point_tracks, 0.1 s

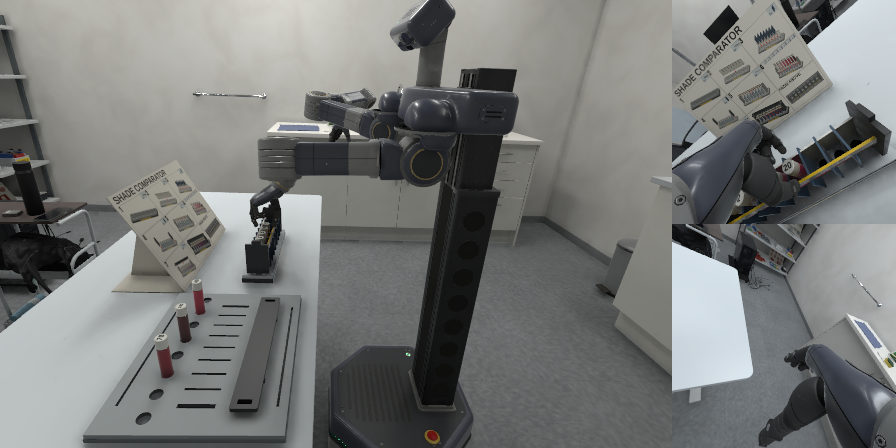R 20 -360 1612, -4 92 38, -78 -27 57, 96, tips 15 -12 123, 21 106 124, 4 106 125, -13 107 122, -28 104 102. L -227 -3 1129, -2 92 39, 100 1 4, 27, tips 15 -18 125, 15 -76 126, 6 -44 74, -10 -41 65, -22 -39 57. Base. Camera 550, 4 -92 -38
0: (340.5, 116.9, 1.567)
1: (349.5, 146.0, 1.579)
2: (329.6, 142.5, 1.645)
3: (0.015, -0.012, 0.123)
4: (0.021, 0.106, 0.124)
5: (0.004, 0.106, 0.125)
6: (-0.013, 0.107, 0.122)
7: (-0.028, 0.104, 0.102)
10: (261.9, 185.8, 1.083)
11: (271.4, 222.0, 1.130)
12: (256.6, 221.9, 1.128)
13: (0.015, -0.018, 0.125)
14: (0.015, -0.076, 0.126)
15: (0.006, -0.044, 0.074)
16: (-0.010, -0.041, 0.065)
17: (-0.022, -0.039, 0.057)
base: (0.000, 0.000, 0.000)

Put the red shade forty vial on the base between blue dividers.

10: (261.2, 180.9, 1.074)
11: (270.8, 217.6, 1.121)
12: (255.9, 217.5, 1.119)
14: (0.015, -0.075, 0.126)
15: (0.006, -0.044, 0.075)
16: (-0.010, -0.041, 0.066)
17: (-0.022, -0.039, 0.059)
